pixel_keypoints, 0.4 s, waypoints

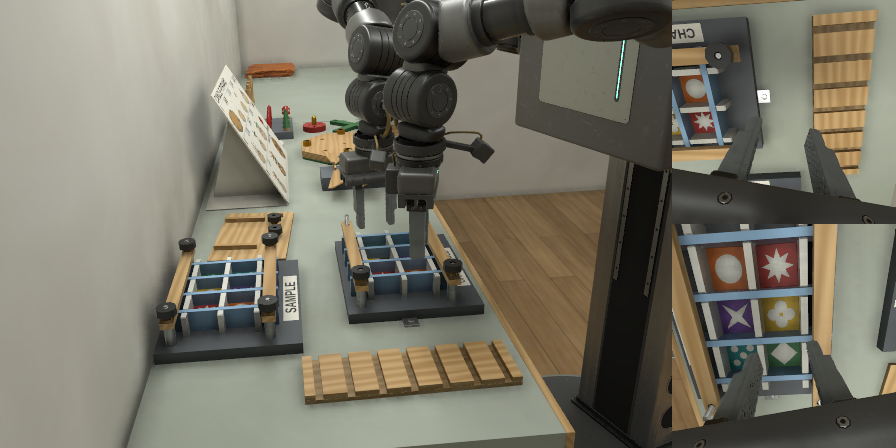R 69 -9 1138, 4 92 39, -97 13 -21, 43. L 119 26 928, 5 92 39, -21 39 -90, 42. Base. Camera 1304, -4 -92 -39

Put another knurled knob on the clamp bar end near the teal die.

R481371595499459592468465591 L525418574526543572525517569 B500500500
